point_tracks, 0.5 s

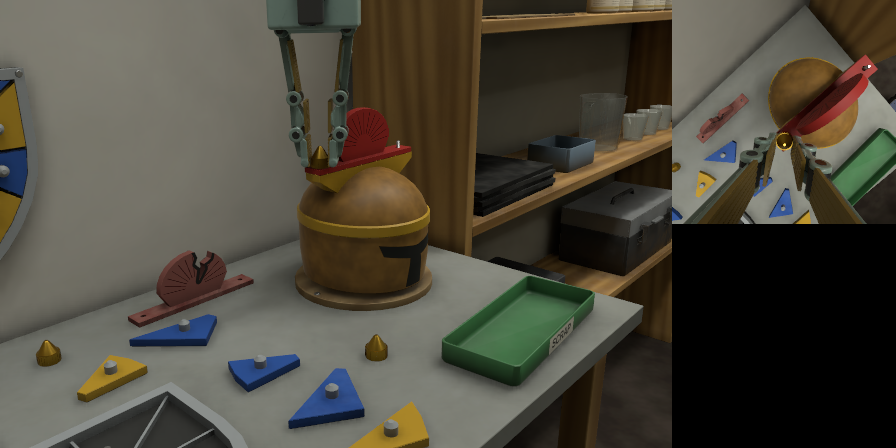R -23 -108 906, 2 95 32, 100 0 -8, 25. Camera 420, -3 -95 -32
0: (315.9, 60.4, 0.868)
1: (302.8, 147.4, 0.908)
2: (334.3, 147.2, 0.904)

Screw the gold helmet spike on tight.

0: (312.4, 60.4, 0.871)
1: (307.9, 145.1, 0.922)
2: (323.0, 148.8, 0.896)
